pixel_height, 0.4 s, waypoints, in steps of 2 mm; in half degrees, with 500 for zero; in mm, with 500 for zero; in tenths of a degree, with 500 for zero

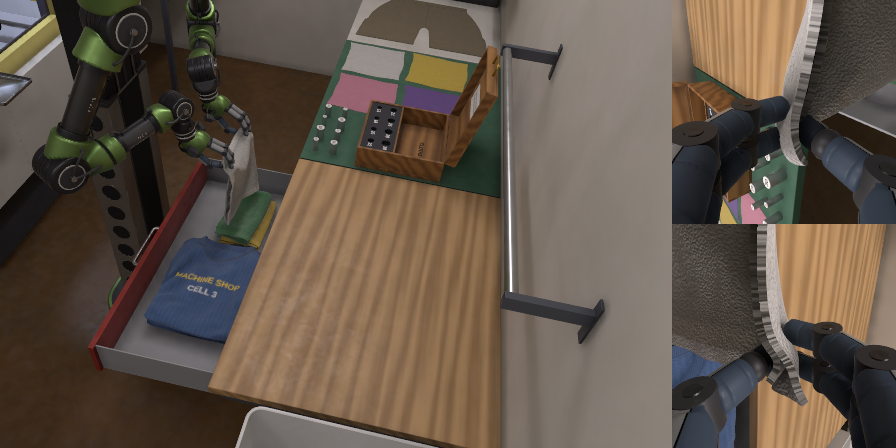R -226 1130 1335, 78 63 2, 63 -78 2, 0, tips 0 -6 147, 12 8 147, -12 7 147. L -195 1130 1501, 76 62 -19, -60 78 16, 2, tips 0 13 146, 12 -5 147, -12 -6 147. Base. Camera 2128, 6 71 70, 100 -9 0

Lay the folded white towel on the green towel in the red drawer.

R203164487499497507500t500529483i500479489m500479489 L220131488501497507498t500471484i500521489m500522489 B500500500
